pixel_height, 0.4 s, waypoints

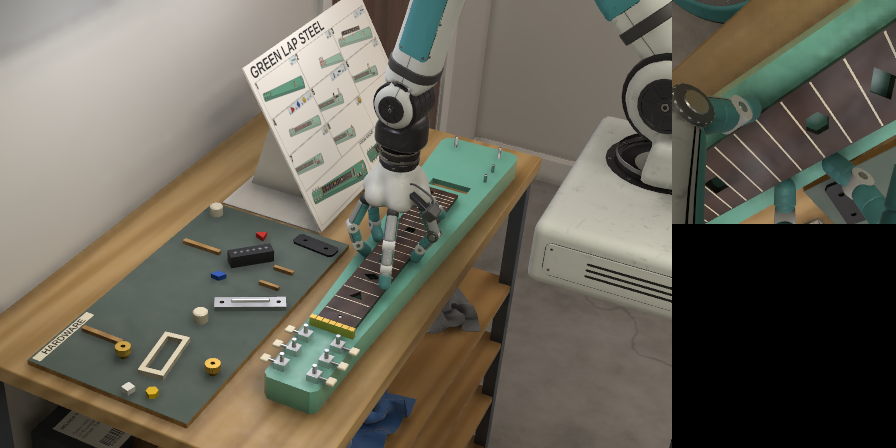R 126 920 1377, 0 100 0, -90 0 45, 63, tips 0 -40 147, 108 -36 132, 23 32 146, -22 32 146, -110 -36 132. Base. Camera 976, 2 54 84, 100 -4 0

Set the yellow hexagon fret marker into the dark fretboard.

R391244058500500500507t500497500i504499498m502502500r498503500l498500499
